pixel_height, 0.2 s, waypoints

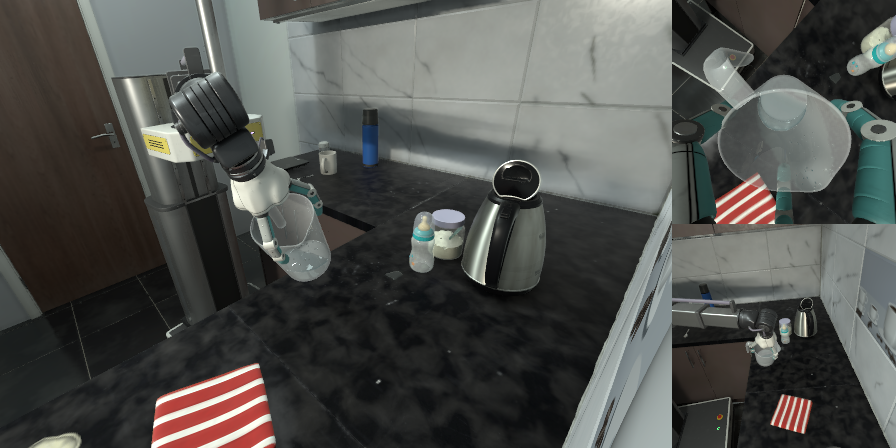R -104 263 514, 21 89 41, 83 6 -56, 109, tips 0 -62 147, 54 31 147, -54 31 147. Camera 462, -3 45 89, 100 6 0

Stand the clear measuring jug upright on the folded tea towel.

R266243190489490501485t500521499i464480495m537481496
